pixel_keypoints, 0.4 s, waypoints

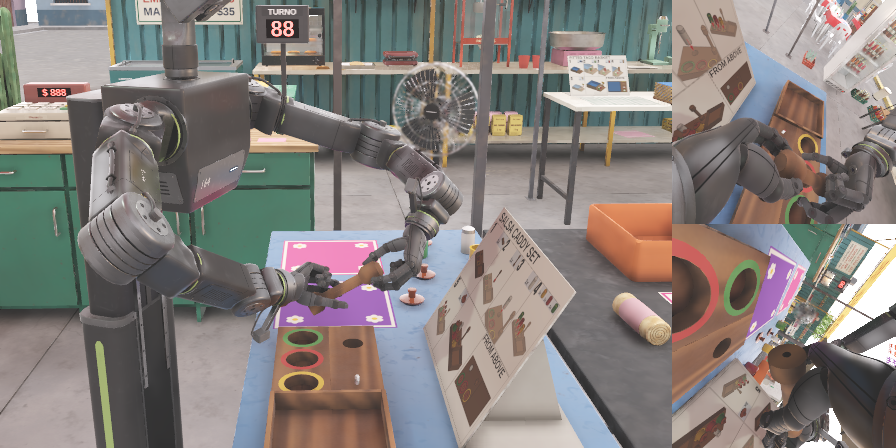R 6 132 1323, 96 23 18, -10 -30 95, 54, tips 13 6 105, 20 73 106, 5 72 105, -8 34 55, -18 33 50. L 68 87 1317, -90 44 3, -34 -74 58, 29, tips 12 -17 104, 20 -59 105, 5 -59 105, -8 -34 48, -18 -34 43. Base. Camera 670, 0 -95 -31

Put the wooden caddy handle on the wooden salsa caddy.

R433569495499603497495581493t500500500i500500500m500500501r500500500l500500500 L593517486533560498540581502t502480495i499510497m500509497r500500501l500500500 B500500500
